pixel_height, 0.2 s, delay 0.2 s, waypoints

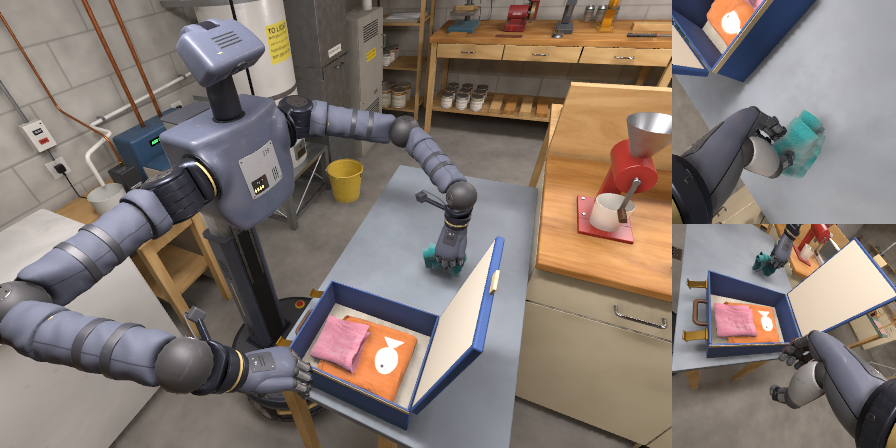R -153 622 294, 0 100 0, 91 0 43, 41, tips 15 19 124, 21 75 125, 4 75 125, -13 75 122, -27 77 109. L 264 742 722, 29 84 46, 44 -55 71, 14, tips 16 -35 123, 21 -64 124, 4 -65 125, -13 -61 122, -28 -63 109. Base. Camera 854, -6 64 77, 100 9 0

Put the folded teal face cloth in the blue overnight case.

R281384232500501500501t500500500i500500500m500500500l500500500 L445245145498501501487t500495500i500503499m500501500r500500500l500499500 B500500501
